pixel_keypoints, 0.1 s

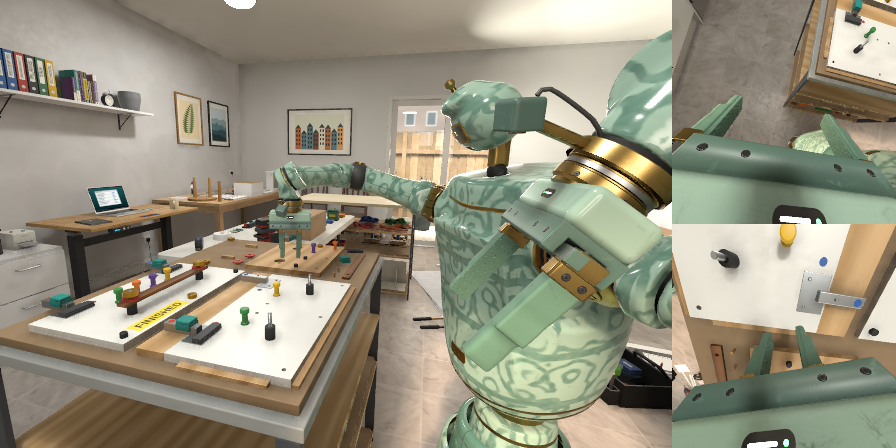R -128 82 918, -3 98 19, -99 -1 -11, 33. L 116 72 276, -58 75 30, 26 -18 95, 110. Base. Camera 376, 2 -98 -20

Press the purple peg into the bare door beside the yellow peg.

R460476560468535559451535560 L751461500 B500500500
